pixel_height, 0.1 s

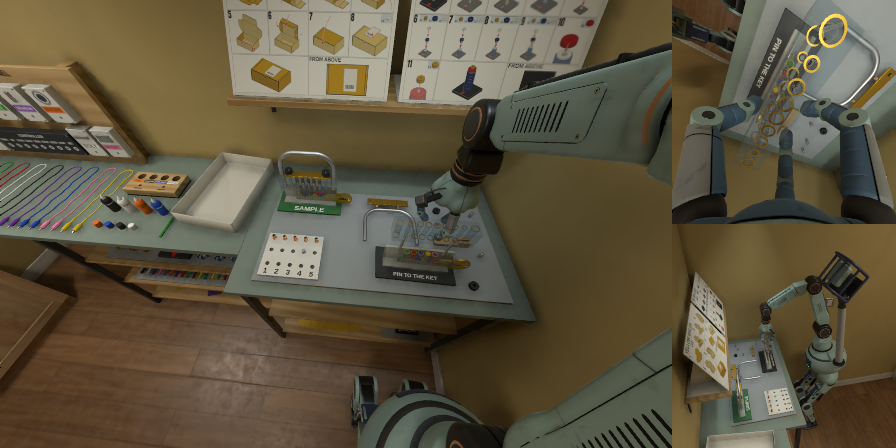R 246 437 331, -1 100 0, 12 0 99, 45, tips 0 -35 147, 24 16 145, -22 16 145. Base. Camera 665, 0 80 60, 100 0 0

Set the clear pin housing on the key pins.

R436223225499500501485t500512496i497493498m505490497 B500500500
